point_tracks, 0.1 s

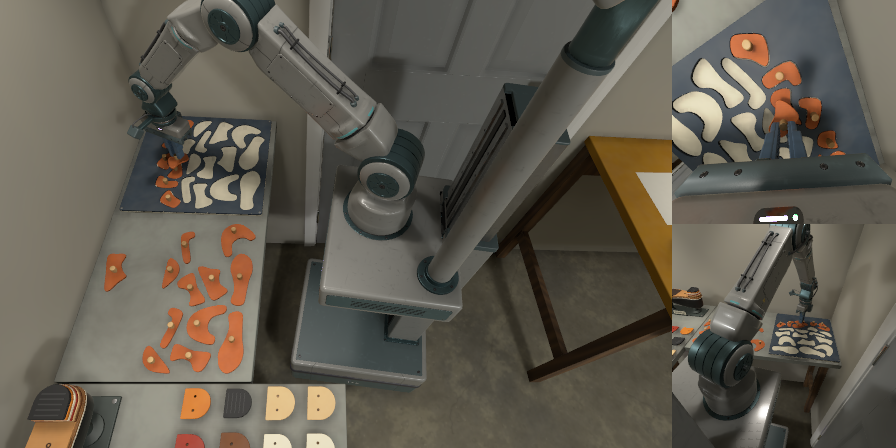R -434 -195 1063, -8 54 83, -92 -36 14, 11. Base. Camera 1687, 8 -54 -84
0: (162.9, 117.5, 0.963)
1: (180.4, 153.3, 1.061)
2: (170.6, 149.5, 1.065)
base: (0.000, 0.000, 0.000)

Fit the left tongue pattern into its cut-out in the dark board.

0: (165.7, 107.5, 0.983)
1: (180.9, 142.5, 1.082)
2: (174.0, 140.9, 1.083)
